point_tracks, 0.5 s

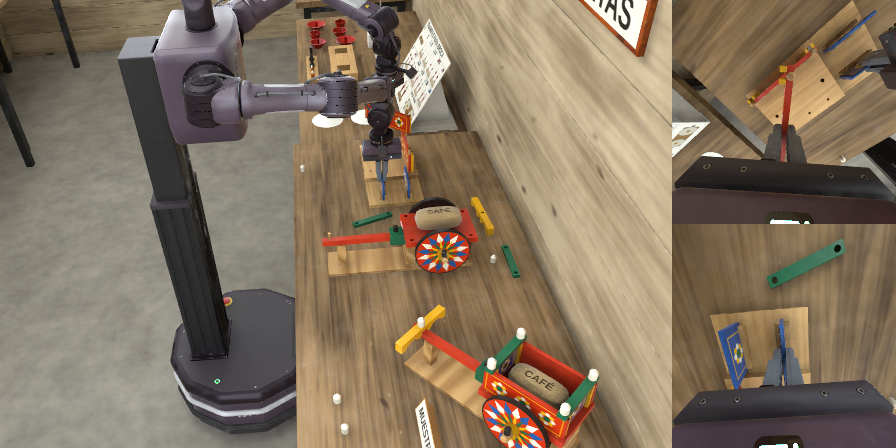R 137 -140 1917, 5 78 62, -100 8 -2, 5. L 159 -356 2002, 5 78 62, -66 49 -57, 7. Base. Camera 1153, -5 -78 -62
0: (380.4, 141.2, 1.842)
1: (385.0, 175.5, 1.917)
2: (376.6, 176.2, 1.917)
10: (385.9, 72.8, 1.927)
11: (383.3, 110.3, 1.994)
12: (388.7, 106.9, 2.009)
base: (0.000, 0.000, 0.000)

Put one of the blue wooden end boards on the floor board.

0: (381.8, 135.6, 1.813)
1: (385.6, 170.8, 1.888)
2: (378.8, 171.3, 1.888)
10: (385.9, 72.8, 1.927)
11: (384.0, 109.9, 1.996)
12: (388.0, 107.3, 2.007)
